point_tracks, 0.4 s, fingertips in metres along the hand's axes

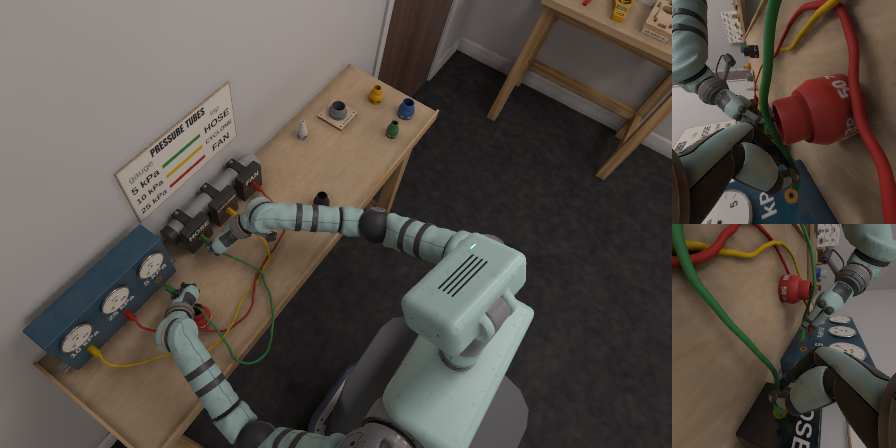R -336 55 1284, -58 2 81, -60 67 -44, 0, tips 14 33 104, 13 48 105, 6 38 53. L -407 177 1207, -68 -4 73, -54 71 -46, 0, tips 13 -30 104, 14 -45 105, 6 -37 53. Base. Camera 1214, 9 -50 -86
0: (229.2, 243.8, 1.187)
1: (214.4, 240.6, 1.289)
2: (209.1, 245.7, 1.280)
3 thumb: (0.014, 0.033, 0.104)
4 index: (0.013, 0.048, 0.105)
5 middle: (0.006, 0.038, 0.053)
10: (197.9, 299.4, 1.119)
11: (173.5, 295.0, 1.203)
12: (178.9, 288.9, 1.212)
13 thumb: (0.013, -0.030, 0.104)
14 index: (0.014, -0.045, 0.105)
15 middle: (0.006, -0.037, 0.053)
base: (0.000, 0.000, 0.000)

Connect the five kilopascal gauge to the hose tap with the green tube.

0: (229.2, 243.8, 1.187)
1: (214.3, 240.6, 1.289)
2: (209.1, 245.6, 1.280)
3 thumb: (0.016, 0.054, 0.095)
4 index: (0.017, 0.029, 0.096)
5 middle: (0.006, 0.038, 0.052)
10: (198.9, 302.0, 1.127)
11: (172.0, 294.3, 1.205)
12: (177.6, 288.2, 1.214)
13 thumb: (0.015, -0.051, 0.095)
14 index: (0.018, -0.025, 0.094)
15 middle: (0.006, -0.038, 0.053)
